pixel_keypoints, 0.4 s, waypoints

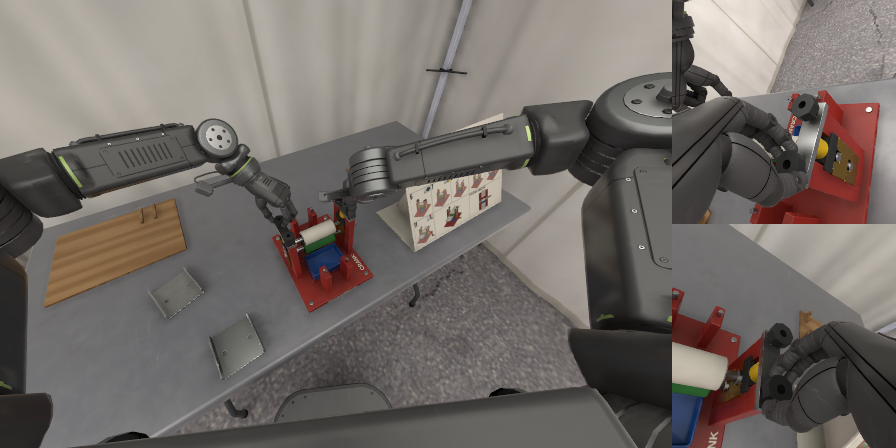R 34 -33 554, -1 65 76, -10 -75 65, 19, tips 12 23 104, 20 54 105, 5 55 105, -8 34 49, -18 34 44. L -133 -10 535, -1 64 77, -97 -19 14, 17, tips 15 -25 104, 20 -54 104, 5 -56 105, -8 -34 49, -18 -34 44. Base. Camera 1332, 0 -64 -77

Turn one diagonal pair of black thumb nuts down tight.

R516416499510488498515468503t501500500i500502500m500502500r500499501l500499501 L431432497436486508450499487t501501500i500498500m499498500r500501501l500501501 B500500500
